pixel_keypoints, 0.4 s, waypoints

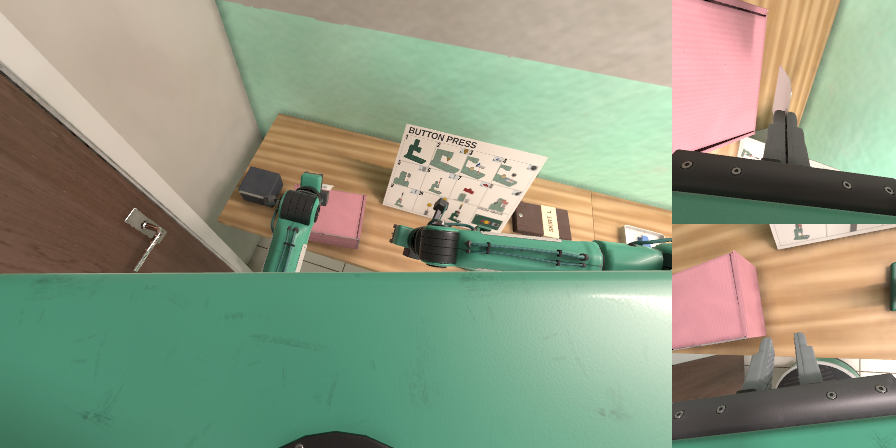R 180 33 765, -12 -5 99, 96 26 13, 22. L -52 -104 792, 13 -35 93, 13 -92 -36, 0. Base. Camera 1695, 0 -43 -90

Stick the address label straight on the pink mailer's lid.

R582524498557514499571519499 L480481554488454542487464543 B500500500
